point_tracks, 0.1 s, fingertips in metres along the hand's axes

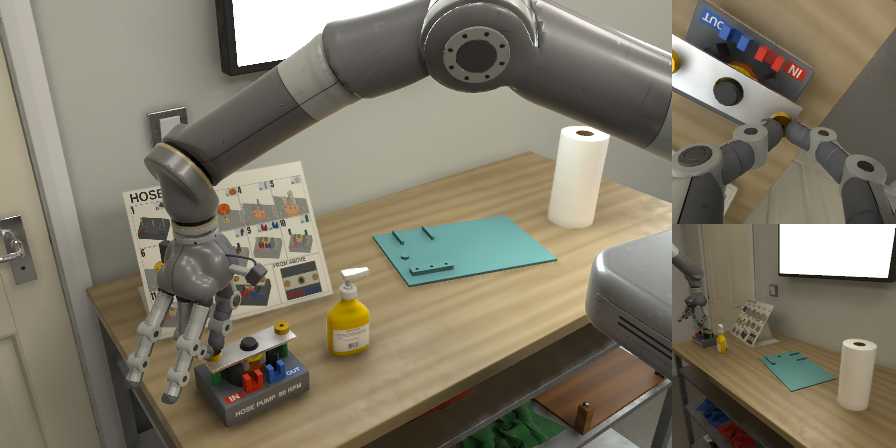R -184 171 937, 2 89 46, -46 42 -78, 2, tips 0 -14 176, 30 121 160, 0 11 178, -30 124 157. Base. Camera 1535, -1 -89 -46
0: (200.1, 270.3, 0.881)
1: (213.8, 336.2, 0.945)
2: (204.7, 344.5, 0.928)
3 thumb: (0.000, -0.014, 0.176)
4 index: (0.030, 0.121, 0.160)
5 middle: (0.000, 0.011, 0.178)
6 ring: (-0.030, 0.124, 0.157)
base: (0.000, 0.000, 0.000)

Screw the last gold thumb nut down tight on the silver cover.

0: (199.4, 270.4, 0.882)
1: (214.3, 337.4, 0.944)
2: (202.9, 343.5, 0.931)
3 thumb: (0.000, -0.009, 0.176)
4 index: (0.030, 0.125, 0.157)
5 middle: (0.000, 0.009, 0.178)
